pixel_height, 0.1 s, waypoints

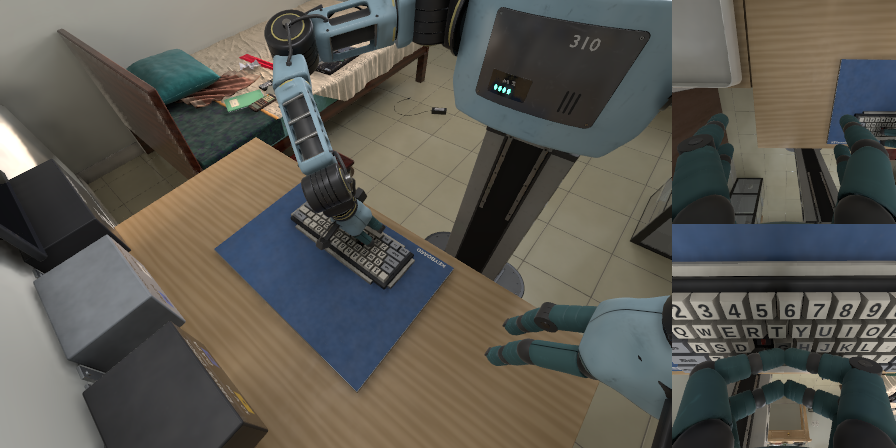R 9 569 425, 26 92 28, -73 0 68, 0, tips 19 -6 108, 19 7 108, -19 6 110, -19 -6 109. L 183 309 46, 0 100 0, -73 0 68, 112, tips 19 66 131, 19 -66 131, -19 -66 131, -19 66 131. Base. Camera 606, -7 79 61, 100 9 0

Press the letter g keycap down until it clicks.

R361231025500501499501t500503498i500496497m500493495r500506496 L583392296 B500500500
